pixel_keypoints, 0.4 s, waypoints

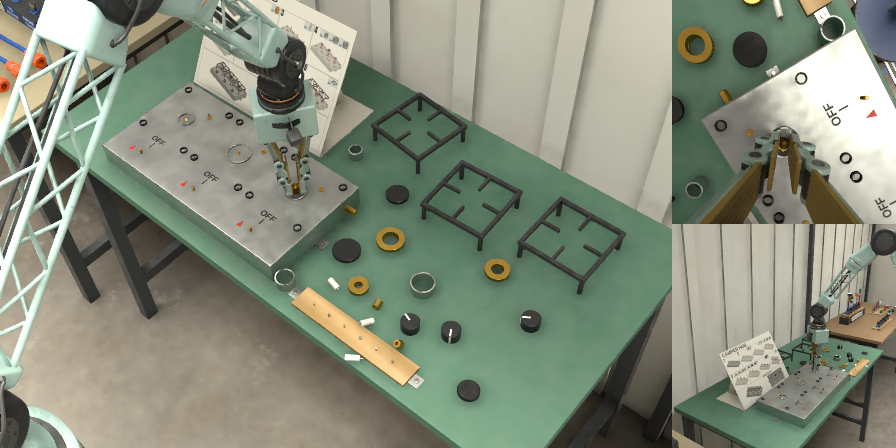R -86 -87 1817, 7 63 77, -98 18 -6, 13. Camera 1435, -6 -63 -78

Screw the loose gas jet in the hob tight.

R452376500463439498454434503
